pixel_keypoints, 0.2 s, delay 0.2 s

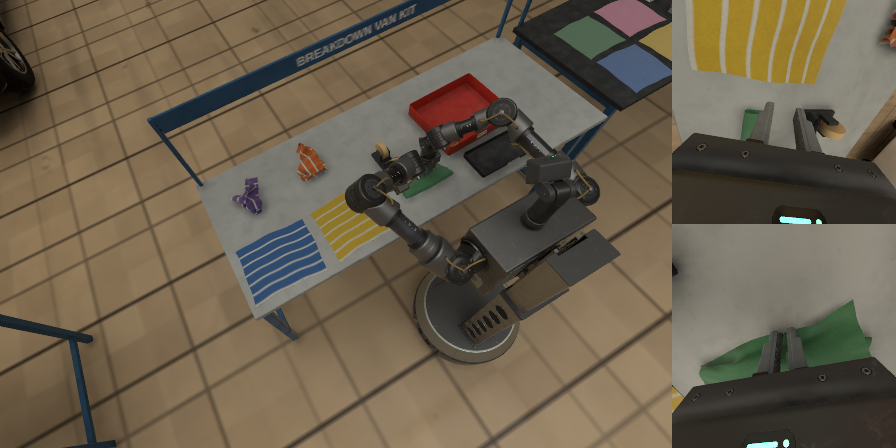R 412 -242 1644, 9 44 89, 89 -44 13, 11. L 227 -161 1474, -10 13 99, -49 -87 6, 28. Base. Camera 1407, -9 -45 -89

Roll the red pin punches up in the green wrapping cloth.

R590399502585424502588421501 L561430500 B500500500
